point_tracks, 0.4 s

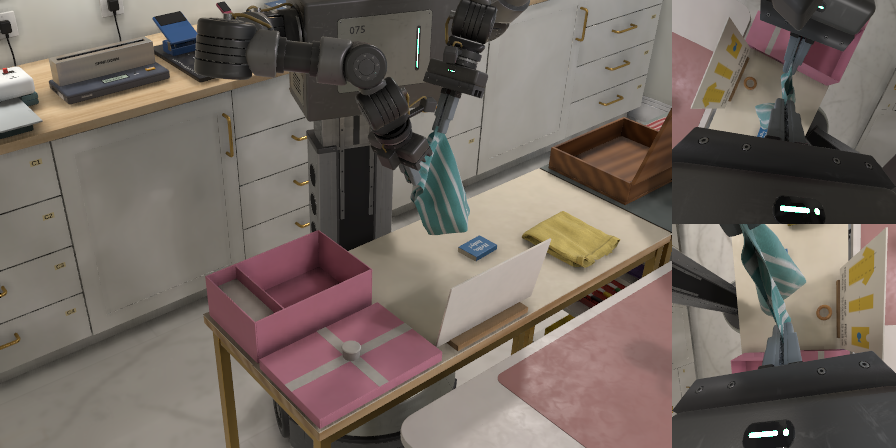R 149 -91 1577, 33 57 75, 71 37 -60, 3. L 204 -190 1584, -28 94 19, -77 -34 55, 2. Base. Camera 1053, -1 -84 -54
0: (394.9, 135.5, 1.487)
1: (407.5, 174.1, 1.584)
2: (416.4, 177.9, 1.571)
10: (458.6, 65.2, 1.562)
11: (434.8, 123.8, 1.590)
12: (444.4, 126.9, 1.578)
base: (0.000, 0.000, 0.000)

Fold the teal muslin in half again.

0: (390.1, 123.8, 1.461)
1: (396.2, 168.3, 1.555)
2: (406.8, 172.2, 1.541)
10: (450.0, 63.0, 1.561)
11: (424.6, 121.3, 1.581)
12: (435.7, 124.6, 1.568)
